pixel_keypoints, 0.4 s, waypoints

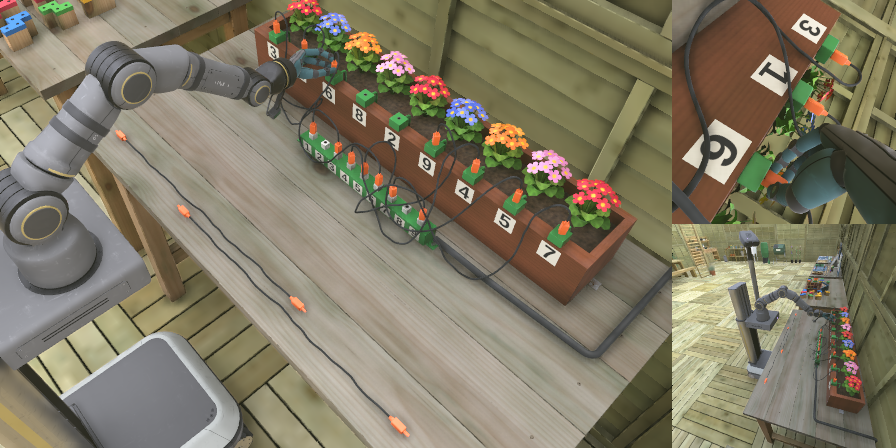R -11 -351 1362, 95 5 31, -13 -84 53, 7, tips 10 29 104, 20 47 105, 2 49 105. Base. Camera 1035, 0 -61 -79

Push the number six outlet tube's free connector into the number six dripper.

R444267505496282507494272504t507530486i496482491m502490495 B500500500
